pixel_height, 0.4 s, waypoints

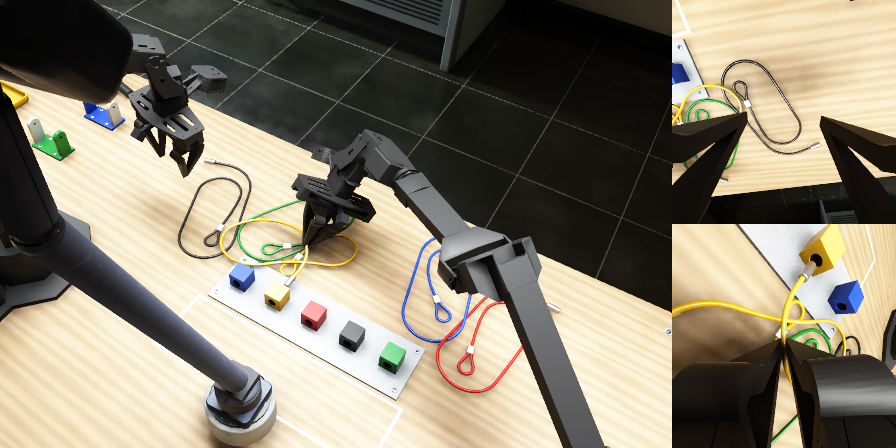R -20 858 708, -50 81 -30, -81 -56 -17, 3. L -244 759 792, 1 100 -1, -70 2 71, 66. Camera 893, 3 75 66, 100 -3 0

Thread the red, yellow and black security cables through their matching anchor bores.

R307242031500500500497 L174159134500500500500
